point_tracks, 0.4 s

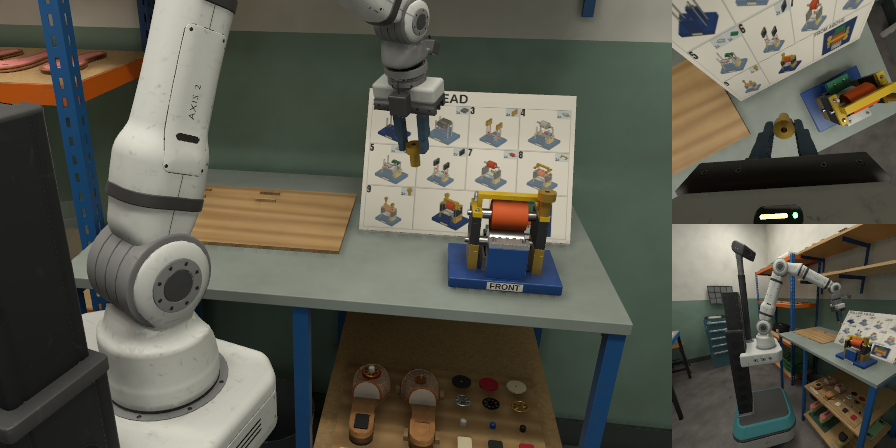R 136 -140 1102, 16 79 59, 86 19 -48, 29. Base. Camera 547, 1 -91 -41
0: (406.3, 80.0, 1.031)
1: (399.9, 141.6, 1.114)
2: (425.3, 145.0, 1.090)
base: (0.000, 0.000, 0.000)

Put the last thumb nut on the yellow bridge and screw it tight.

0: (471.2, 81.6, 1.028)
1: (460.6, 150.2, 1.085)
2: (472.3, 150.8, 1.080)
